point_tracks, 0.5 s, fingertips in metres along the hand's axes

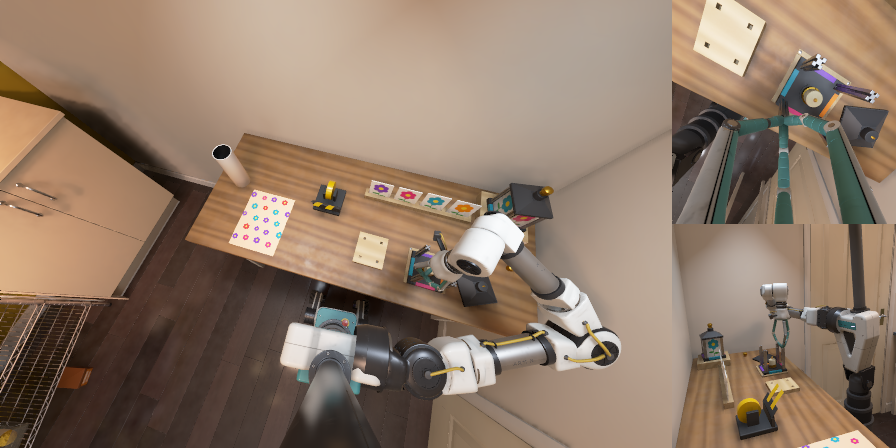R 293 166 734, 1 36 93, 96 27 -11, 0, tips 0 -5 200, 4 3 200, -6 3 200. Base. Camera 1747, -1 -36 -93
0: (440.0, 267.2, 0.623)
1: (421.4, 272.8, 0.736)
2: (427.5, 274.6, 0.733)
3 thumb: (0.000, -0.005, 0.200)
4 index: (0.004, 0.003, 0.200)
5 middle: (-0.006, 0.003, 0.200)
base: (0.000, 0.000, 0.000)

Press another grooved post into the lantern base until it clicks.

0: (437.8, 268.1, 0.636)
1: (419.5, 273.4, 0.749)
2: (426.0, 275.3, 0.746)
3 thumb: (0.000, 0.005, 0.196)
4 index: (-0.008, -0.004, 0.195)
5 middle: (0.007, -0.004, 0.195)
